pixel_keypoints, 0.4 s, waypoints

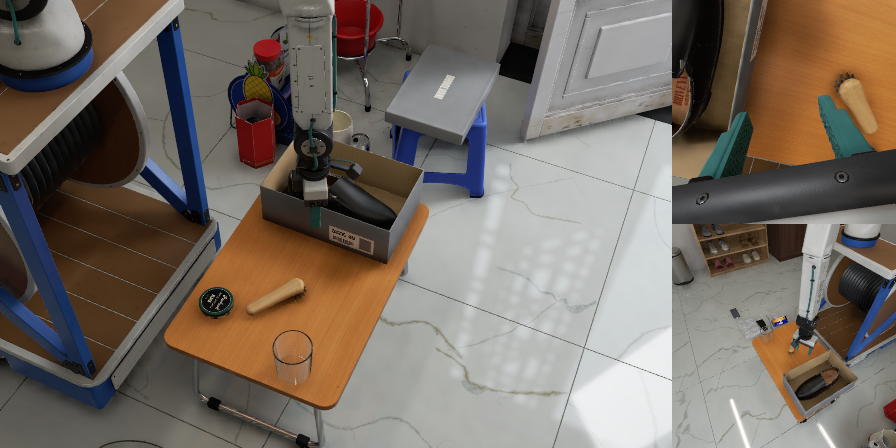R -47 -29 1762, -1 65 76, 9 75 -65, 62. Camera 1749, 1 -65 -76

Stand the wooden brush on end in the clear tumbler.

R455516495448550494465591497
